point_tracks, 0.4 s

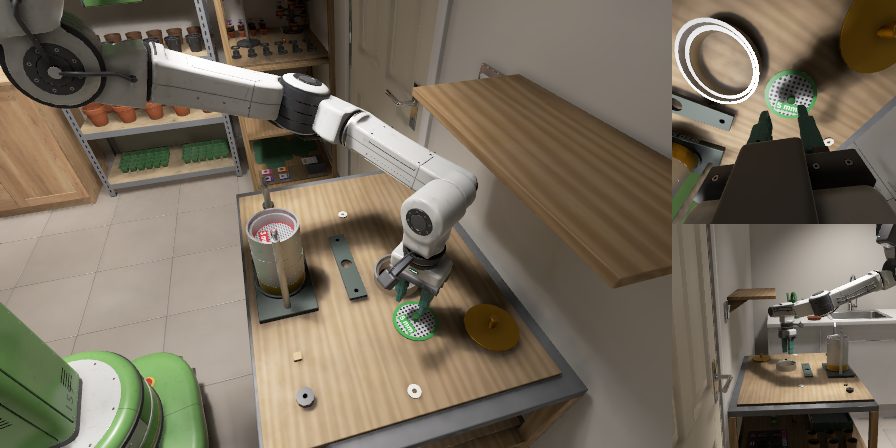R 148 146 697, 1 74 67, 79 41 -46, 38. Base. Camera 658, -2 -74 -67
0: (420.9, 256.5, 0.617)
1: (398.6, 291.2, 0.710)
2: (425.3, 306.4, 0.683)
base: (0.000, 0.000, 0.000)

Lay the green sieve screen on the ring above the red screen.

0: (426.8, 265.4, 0.626)
1: (404.4, 298.6, 0.720)
2: (431.1, 313.8, 0.693)
base: (0.000, 0.000, -0.001)
